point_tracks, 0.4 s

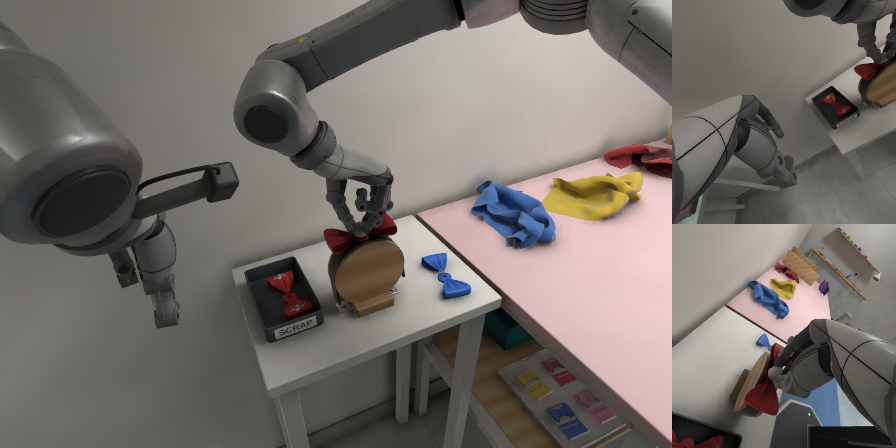R 38 -2 626, 8 82 56, 95 -23 21, 6, tips 16 37 134, 26 64 135, 7 55 134, -11 46 60. L -170 74 419, 7 82 56, 41 49 -77, 19, tips 16 -26 122, 17 -75 123, 7 -47 80, -11 -43 71. Base. Camera 520, -7 -83 -56
0: (356.0, 149.1, 0.559)
1: (351.8, 223.7, 0.623)
2: (367.7, 219.8, 0.628)
3: (0.016, 0.037, 0.134)
4: (0.026, 0.064, 0.135)
5: (0.007, 0.055, 0.134)
6: (-0.011, 0.046, 0.060)
10: (127.5, 194.4, 0.352)
11: (171.6, 307.6, 0.404)
12: (167.7, 283.8, 0.434)
13: (0.016, -0.026, 0.122)
14: (0.017, -0.075, 0.123)
15: (0.007, -0.047, 0.080)
16: (-0.011, -0.043, 0.071)
base: (0.000, 0.000, 0.000)

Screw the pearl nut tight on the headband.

0: (355.6, 148.3, 0.562)
1: (353.9, 218.8, 0.635)
2: (365.0, 222.1, 0.625)
3: (0.017, 0.052, 0.129)
4: (0.025, 0.058, 0.133)
5: (0.007, 0.052, 0.132)
6: (-0.011, 0.046, 0.061)
10: (128.6, 194.1, 0.353)
11: (172.4, 307.2, 0.405)
12: (168.5, 283.5, 0.435)
16: (-0.011, -0.044, 0.071)
